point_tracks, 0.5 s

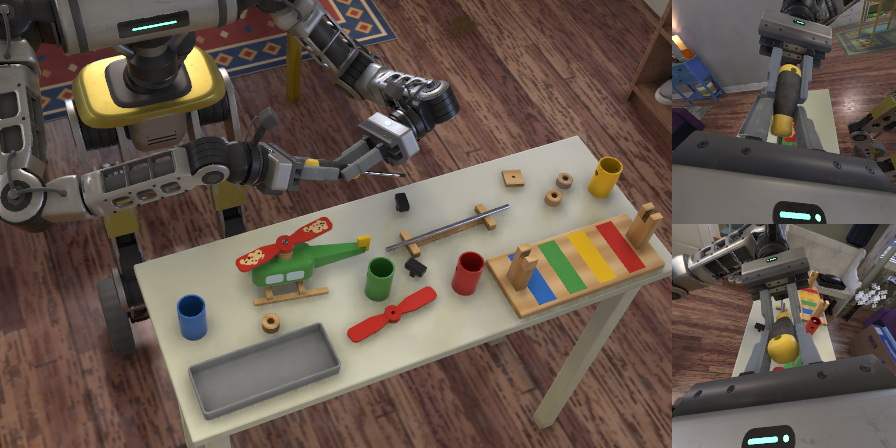R -18 -91 1412, 85 3 52, 47 37 -80, 33. L 13 -93 1429, -80 57 -20, -47 -37 80, 31. Base. Camera 1308, 7 -60 -79
0: (259.6, 163.7, 1.349)
1: (317.0, 163.8, 1.433)
2: (331.6, 173.8, 1.391)
10: (398.0, 129.3, 1.453)
11: (335.5, 163.5, 1.450)
12: (349.7, 173.0, 1.409)
base: (0.000, 0.000, 0.000)

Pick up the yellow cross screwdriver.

0: (259.5, 163.7, 1.349)
1: (318.3, 164.7, 1.429)
2: (330.1, 172.8, 1.395)
10: (400.0, 128.0, 1.454)
11: (335.1, 160.6, 1.457)
12: (354.5, 173.4, 1.402)
